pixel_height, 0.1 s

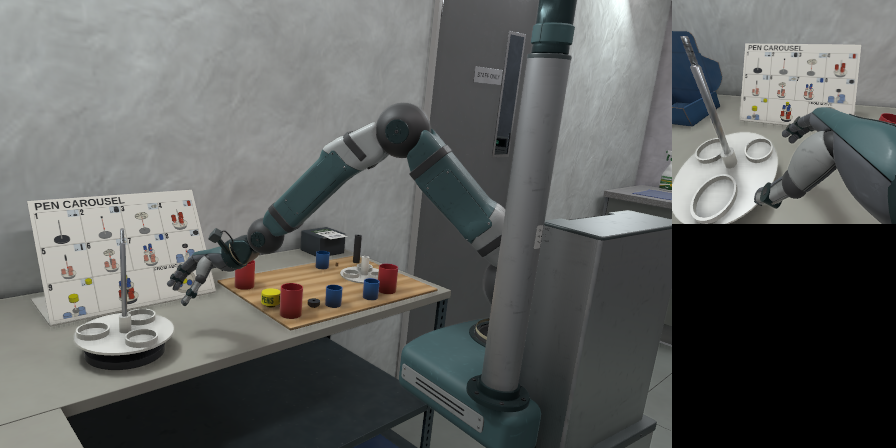R -311 440 1099, -57 76 -31, -51 -3 86, 84, tips 15 -3 124, 21 97 125, 4 96 125. Camera 564, 2 24 97, 100 -7 0

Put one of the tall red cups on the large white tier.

R204285129508497487500t500499500i500500500m500500500
